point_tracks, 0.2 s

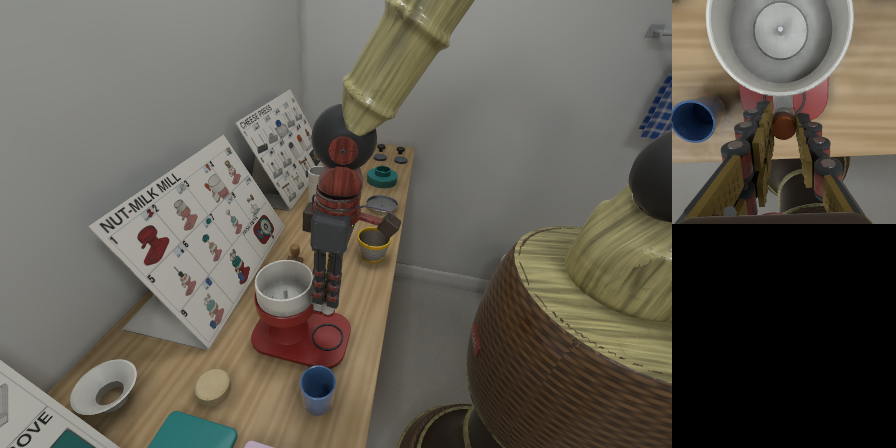R -13 115 582, -8 81 59, 25 -55 79, 20. Base. Camera 574, 3 -82 -57
0: (333.1, 235.0, 0.512)
1: (324.3, 297.0, 0.567)
2: (330.4, 280.9, 0.598)
base: (0.000, 0.000, 0.000)

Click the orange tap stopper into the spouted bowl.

0: (333.7, 233.3, 0.510)
1: (325.7, 293.4, 0.569)
2: (330.1, 281.7, 0.592)
